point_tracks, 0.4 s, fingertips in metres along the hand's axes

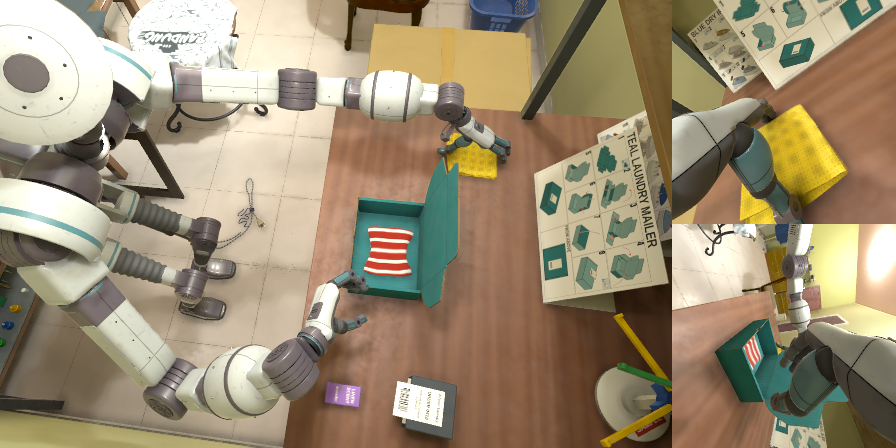R 52 185 937, 73 10 68, -9 -97 24, 50, tips 22 23 153, 30 93 155, 5 93 155. L 446 -220 1324, 5 43 90, -98 -14 12, 119, tips 21 42 131, 30 -156 134, 6 -158 134. Base. Camera 1881, -3 -42 -91
0: (318.6, 304.1, 0.856)
1: (359.0, 317.5, 0.929)
2: (355.9, 287.3, 0.945)
3 thumb: (0.022, 0.023, 0.153)
4 index: (0.030, 0.093, 0.155)
5 middle: (0.005, 0.093, 0.155)
10: (480.0, 133.8, 1.215)
11: (448.6, 154.0, 1.332)
12: (491.6, 159.2, 1.315)
13 thumb: (0.021, 0.042, 0.131)
14 index: (0.030, -0.156, 0.134)
15 middle: (0.006, -0.158, 0.134)
base: (0.000, 0.000, 0.000)

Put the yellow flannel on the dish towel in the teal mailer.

0: (319.0, 304.1, 0.856)
1: (359.3, 317.6, 0.929)
2: (356.2, 287.1, 0.946)
5 middle: (0.006, 0.094, 0.155)
10: (481.4, 132.2, 1.208)
11: (449.7, 152.7, 1.325)
12: (493.1, 157.9, 1.308)
13 thumb: (0.022, 0.027, 0.144)
14 index: (0.030, -0.141, 0.146)
15 middle: (0.006, -0.143, 0.147)
